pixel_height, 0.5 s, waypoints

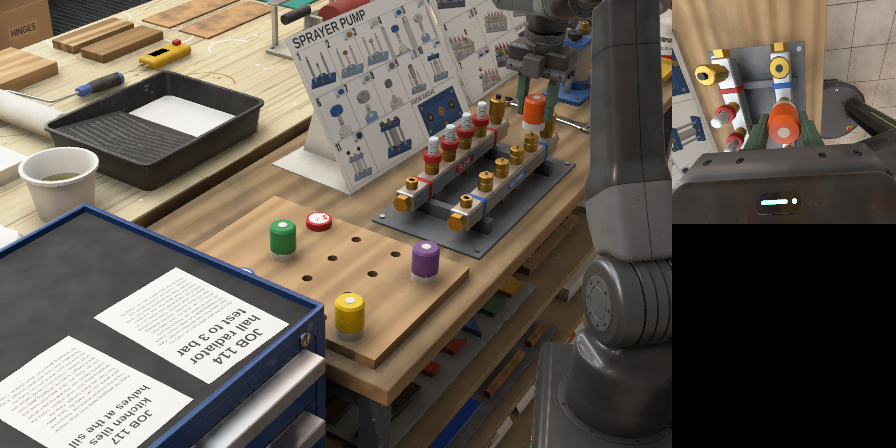R 360 701 1526, 0 100 0, 81 0 -58, 41. Base. Camera 846, 0 53 85, 100 0 0

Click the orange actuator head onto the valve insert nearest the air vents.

R534112139500499500490 B500500500
